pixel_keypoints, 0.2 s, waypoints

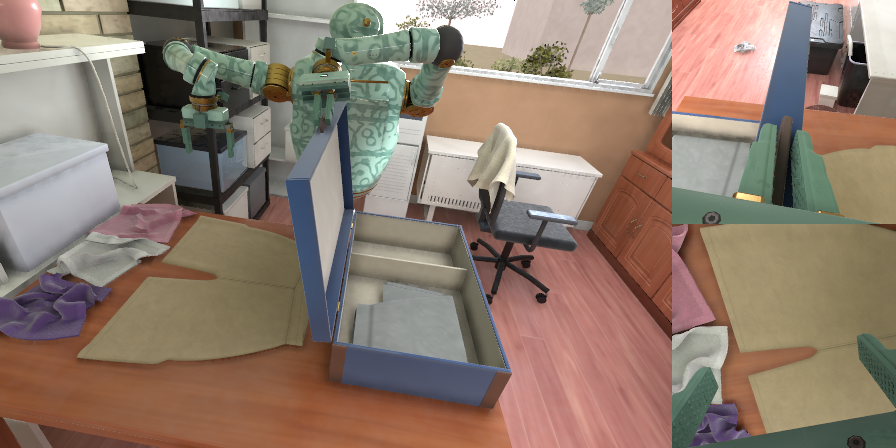R -358 -208 1002, -8 85 52, 99 11 -4, 110. L -29 -229 766, -5 88 -47, -99 2 15, 14. Base. Camera 709, 9 -85 -52

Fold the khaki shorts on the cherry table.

R370325500352386500396393500 L490270497473327500499325495 B500499500
